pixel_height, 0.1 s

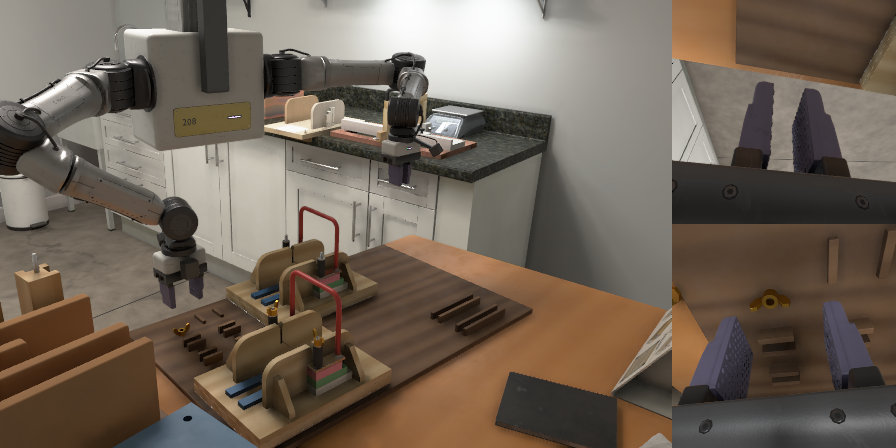R -306 605 1130, 0 100 0, 72 -1 69, 53. L 175 448 1497, 0 100 0, -75 0 -67, 18. Base. Camera 698, 1 36 93, 100 -3 0

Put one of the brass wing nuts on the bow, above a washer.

R177309066499502500500 L399178251 B500500500
